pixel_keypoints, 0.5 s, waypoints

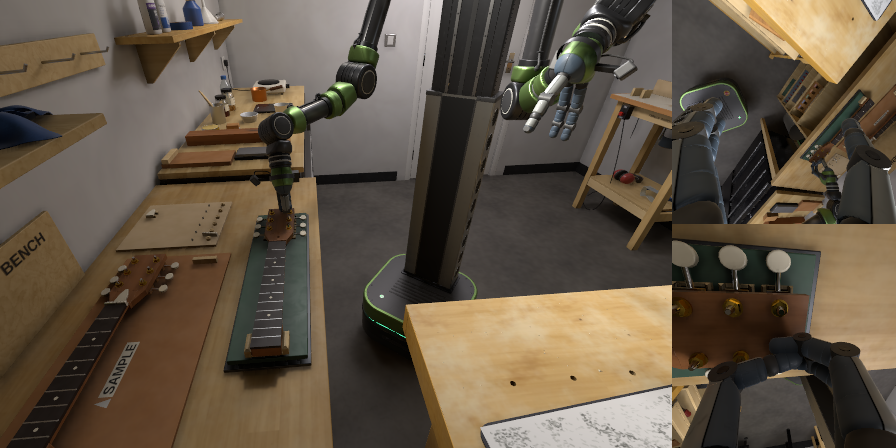R -148 -38 971, -1 74 67, -21 -66 73, 0, tips 0 8 121, 12 -5 125, -12 5 131. L 404 -182 631, -22 89 40, -78 8 -62, 126, tips 0 75 145, 12 -74 147, -12 -74 147. Base. Camera 557, -2 -83 -56

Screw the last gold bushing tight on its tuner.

R445428499450482499449476499t500498500i500499502m500487493 L740256498693352499723362499 B500500501
